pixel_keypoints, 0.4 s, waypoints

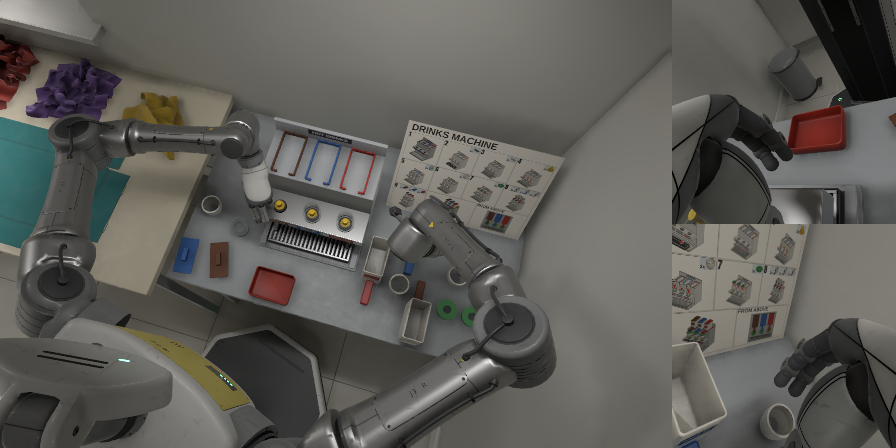R 253 58 1111, 0 33 94, 95 -28 10, 57, tips 13 15 134, 26 87 135, 7 87 135, -11 44 71. L -207 -51 1162, 1 33 94, -26 -91 32, 62, tips 12 -12 134, 26 -90 136, 7 -90 135, -11 -44 71. Base. Camera 1271, 0 -33 -94

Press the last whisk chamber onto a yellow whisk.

R607510500583537500608527500t500500500i500500500m500500500r500500499 L393461557403463552402507550t500500500i500500500m500501500r500501500 B500500500
